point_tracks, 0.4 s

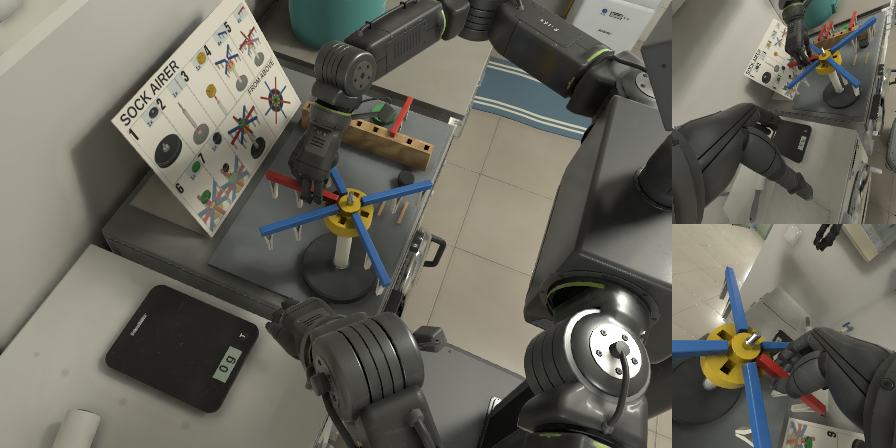R -29 -52 884, -8 57 82, -41 73 -55, 11, tips 12 26 105, 20 50 106, 5 50 106, -9 36 47, -18 35 43. L -19 145 617, -3 61 79, 51 69 -51, 81, tips 13 10 103, 18 -89 104, 3 -90 105, -11 -90 102, -24 -88 86. Base. Camera 939, 7 -55 -83
0: (321.8, 140.0, 0.786)
1: (321.1, 184.6, 0.893)
2: (312.9, 198.0, 0.876)
3: (0.012, 0.026, 0.105)
4: (0.020, 0.050, 0.106)
5: (0.005, 0.050, 0.106)
6: (-0.009, 0.036, 0.047)
7: (-0.018, 0.035, 0.043)
10: (318.4, 298.0, 0.522)
11: (340.5, 388.7, 0.591)
12: (296.9, 316.5, 0.643)
13: (0.013, 0.010, 0.103)
14: (0.018, -0.089, 0.104)
15: (0.003, -0.090, 0.105)
16: (-0.011, -0.090, 0.102)
17: (-0.024, -0.088, 0.086)
base: (0.000, 0.000, 0.000)

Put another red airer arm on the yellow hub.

0: (322.1, 140.0, 0.786)
1: (322.7, 182.3, 0.896)
2: (311.7, 200.4, 0.872)
3: (0.012, 0.022, 0.105)
4: (0.020, 0.057, 0.106)
5: (0.005, 0.056, 0.106)
6: (-0.009, 0.034, 0.052)
7: (-0.018, 0.033, 0.047)
10: (318.6, 298.1, 0.522)
11: (340.6, 388.8, 0.591)
12: (297.0, 316.6, 0.643)
